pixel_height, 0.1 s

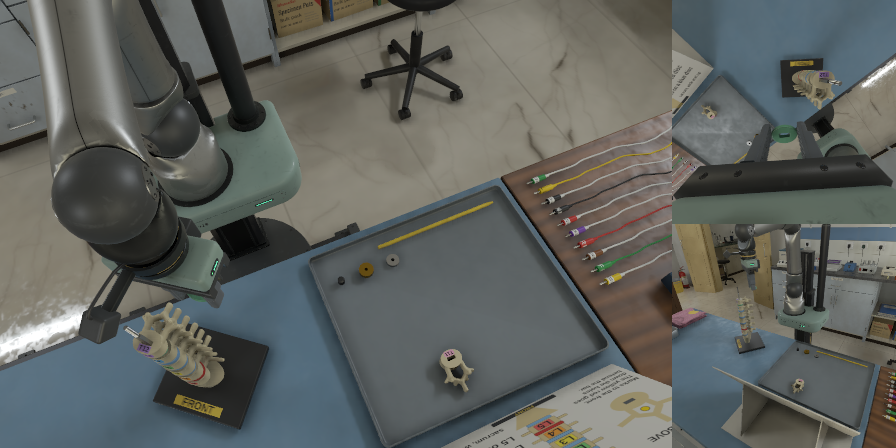R -206 538 208, 0 100 1, -97 0 24, 36. Base. Camera 904, -6 87 48, 100 7 0

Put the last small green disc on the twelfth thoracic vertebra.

R151305385500503500464 B500500500
